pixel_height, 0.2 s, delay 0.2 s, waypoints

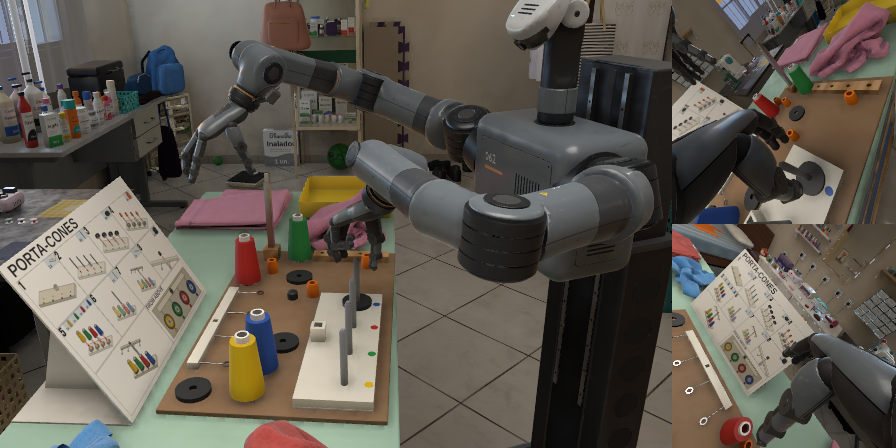R -239 351 1169, 0 100 0, -95 0 -32, 96, tips 17 -13 122, 29 106 123, 6 107 125, -18 107 121. L 25 498 1065, -2 100 -2, 80 0 -60, 58, tips 16 -9 124, 27 -84 125, 6 -84 125, -13 -40 65. Camera 623, -1 37 93, 100 3 0

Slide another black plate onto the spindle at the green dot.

R220171272500500500500t500500500 L350241125501472500499t500500500i500500500m500500500r500500501
